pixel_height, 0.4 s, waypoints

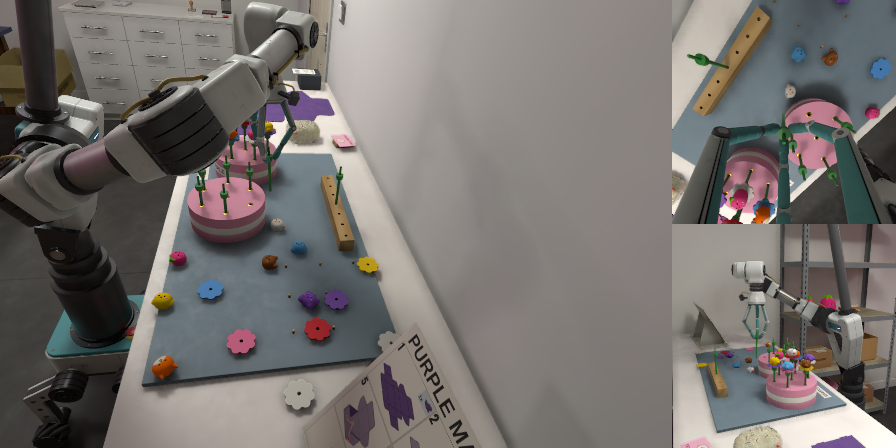R -119 449 817, 1 100 1, -94 1 -34, 14, tips 0 -13 198, 11 7 199, -11 6 199. Base. Camera 652, 7 62 78, 99 -11 0

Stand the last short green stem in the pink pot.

R247164201499501500487t500515495i481488492m519488491 B500500500
